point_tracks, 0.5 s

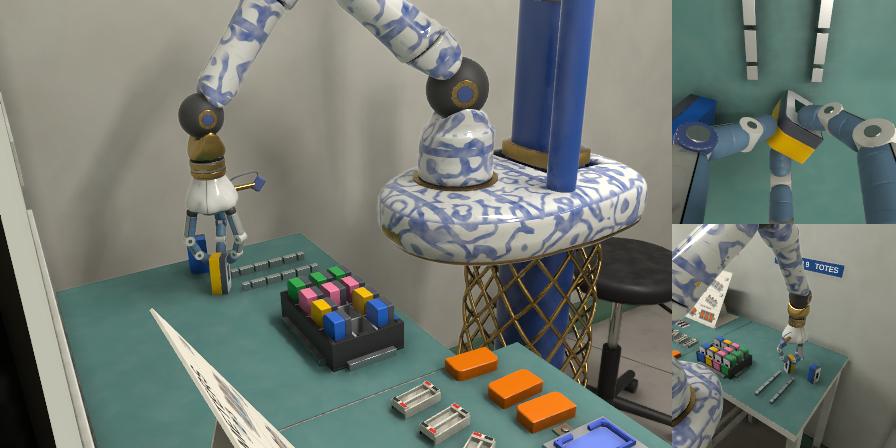R -209 54 1162, 5 92 38, 0 38 -92, 23, tips 0 -15 144, 21 8 146, -19 7 146. Base. Camera 553, -4 -92 -38
0: (210.1, 189.9, 1.117)
1: (220.1, 248.1, 1.182)
2: (216.1, 258.3, 1.143)
3: (0.000, -0.015, 0.144)
4: (0.021, 0.008, 0.146)
5: (-0.019, 0.007, 0.146)
base: (0.000, 0.000, 0.000)

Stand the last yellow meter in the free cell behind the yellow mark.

0: (213.1, 159.5, 1.083)
1: (222.3, 222.6, 1.142)
2: (220.2, 228.9, 1.116)
3: (0.000, -0.014, 0.144)
4: (0.010, 0.006, 0.142)
5: (-0.008, 0.005, 0.142)
